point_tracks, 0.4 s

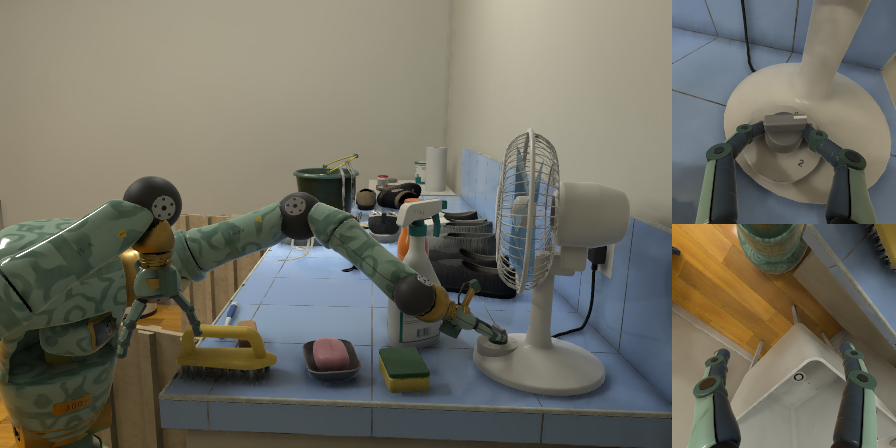R -219 145 681, 0 98 21, 75 -13 65, 83, tips 0 -50 96, 0 49 97. L 277 189 933, 86 42 27, 20 20 -96, 24, tips 0 18 96, 0 -17 96. Camera 428, 0 -98 -21
0: (154.5, 246.1, 0.656)
1: (119.1, 350.5, 0.647)
2: (198.1, 328.2, 0.714)
3: (0.000, -0.050, 0.096)
4: (0.000, 0.049, 0.097)
10: (439.1, 306.4, 0.901)
11: (502.1, 338.0, 0.912)
12: (489.7, 327.9, 0.954)
13: (0.000, 0.018, 0.096)
14: (0.000, -0.017, 0.096)

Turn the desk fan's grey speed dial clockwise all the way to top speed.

10: (437.4, 305.4, 0.906)
11: (502.1, 339.2, 0.909)
12: (488.4, 327.0, 0.960)
13: (0.000, 0.023, 0.096)
14: (0.000, -0.023, 0.096)
